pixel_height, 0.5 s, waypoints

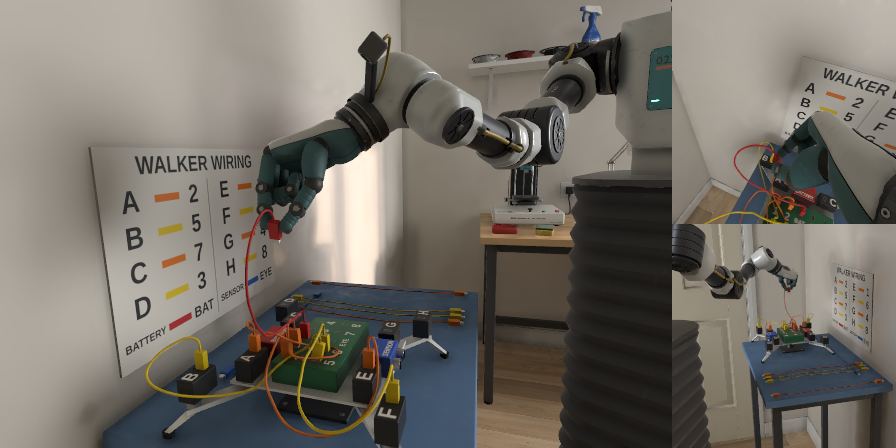R -69 66 448, -27 88 -40, -94 -16 29, 1, tips 15 35 125, 16 59 127, 6 45 62, -10 43 56, -22 42 51. Base. Camera 324, -1 16 99, 100 4 0

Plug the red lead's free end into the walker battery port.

R269281161486514493499t501508498i501491498m500500501r500499500l500499501 B500500500
